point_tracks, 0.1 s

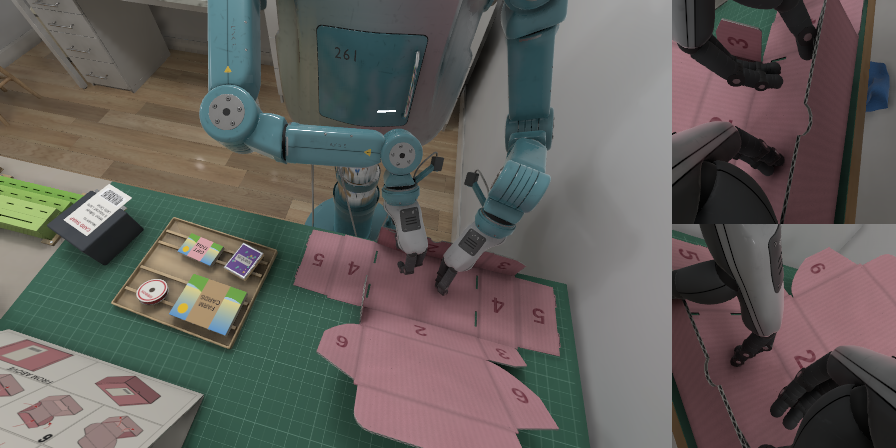R 139 60 631, -2 49 87, 21 85 -48, 26, tips 15 27 124, 21 69 125, 4 68 125. L 264 92 647, 30 47 83, 74 -67 11, 96, tips 15 14 122, 21 -106 124, 4 -107 125. Base. Camera 630, 1 -52 -86
0: (416.7, 223.9, 0.527)
1: (398.8, 242.2, 0.642)
2: (405.8, 262.3, 0.620)
3: (0.015, 0.027, 0.124)
4: (0.021, 0.069, 0.125)
5: (0.004, 0.068, 0.125)
10: (461.9, 243.0, 0.547)
11: (477.8, 247.9, 0.654)
12: (440.1, 285.3, 0.641)
13: (0.015, 0.014, 0.122)
14: (0.021, -0.106, 0.124)
15: (0.004, -0.107, 0.125)
base: (0.000, 0.000, 0.000)

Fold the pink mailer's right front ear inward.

0: (417.1, 224.3, 0.526)
1: (399.0, 242.3, 0.642)
2: (406.2, 263.0, 0.620)
3: (0.017, 0.026, 0.124)
4: (0.021, 0.068, 0.126)
10: (458.2, 247.1, 0.558)
11: (476.0, 248.6, 0.663)
12: (438.0, 285.3, 0.656)
13: (0.015, 0.013, 0.123)
14: (0.021, -0.106, 0.125)
15: (0.009, -0.113, 0.125)
